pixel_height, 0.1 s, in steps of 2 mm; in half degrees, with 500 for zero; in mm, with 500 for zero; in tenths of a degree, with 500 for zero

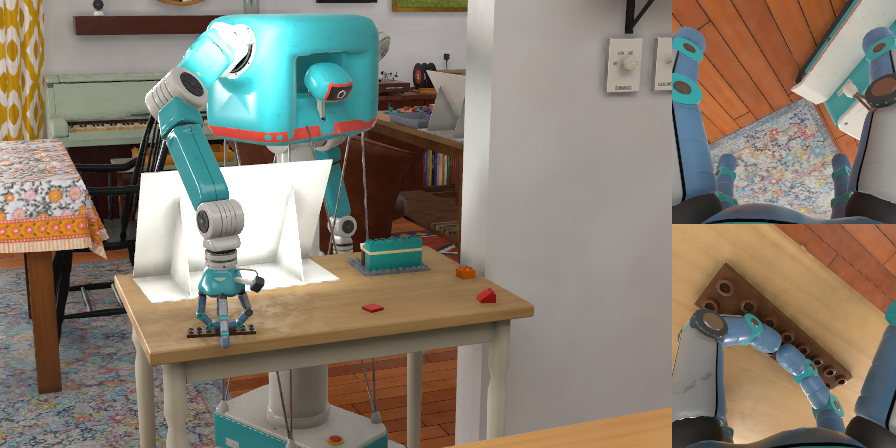R -212 593 1646, -1 100 0, -99 -1 -16, 1, tips 0 -12 109, 91 0 113, 0 2 108, -90 0 114. L 24 863 2716, 3 100 -7, 59 -8 -80, 126, tips 0 73 123, 73 0 123, 0 -73 123, -73 0 123. Base. Camera 1339, 0 23 97, 100 0 0

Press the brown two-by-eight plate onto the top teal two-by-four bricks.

R222325377500500500499t500502500i494500504m500498499r504500503 L344293238500500500500 B500500500
